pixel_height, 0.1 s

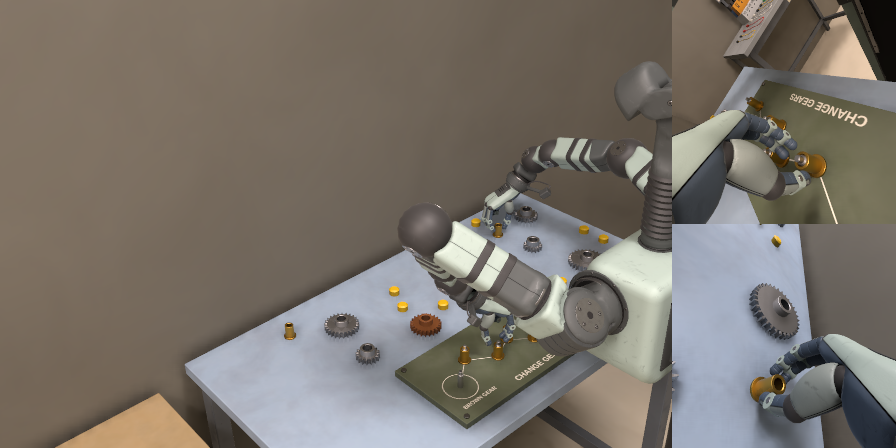R 352 1181 1888, 0 100 0, -99 0 -17, 17, tips 13 23 104, 20 54 105, 6 51 106, -8 34 55. L 267 1144 1387, 2 100 -3, -92 1 -38, 25, tips 13 -20 105, 20 -57 106, 5 -57 105, -8 -35 48. Base. Camera 1209, -3 52 85, 100 6 0

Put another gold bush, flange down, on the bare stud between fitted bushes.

R497225028500499500494t500501500i500496500m500498499r500500500 L483331077500488501510t500504500i499494500m500495500r500501505 B500500500
